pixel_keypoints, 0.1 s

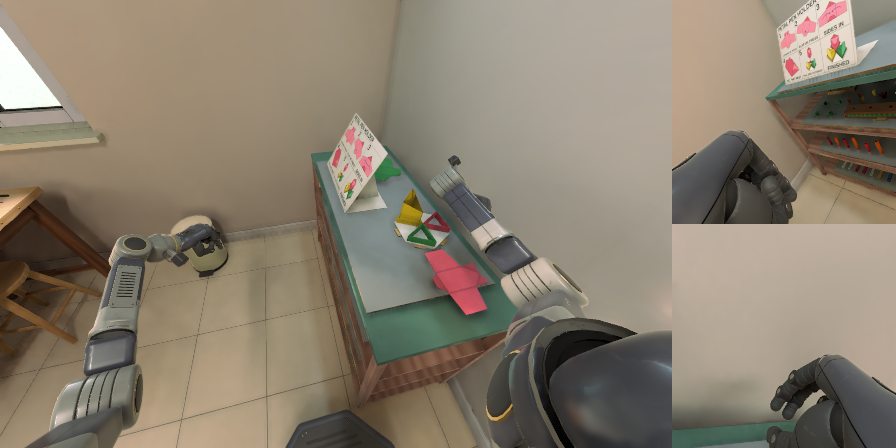R 441 -35 770, 18 35 92, 97 9 -22, 13, tips 15 32 124, 24 61 125, 6 61 125, -10 41 66, -22 39 59. L -385 75 756, 21 48 85, -35 85 -40, 0, tips 21 -44 80, 17 -48 124, 6 -43 75, -10 -40 66, -22 -39 59. Base. Camera 674, 0 -71 -70

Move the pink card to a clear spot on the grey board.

R645459497623482499637485496i500500500m500500500r500500500l500500500 L356508497381537497384529497t500500500i500500500m500500500r500500500l500500500 B504503495
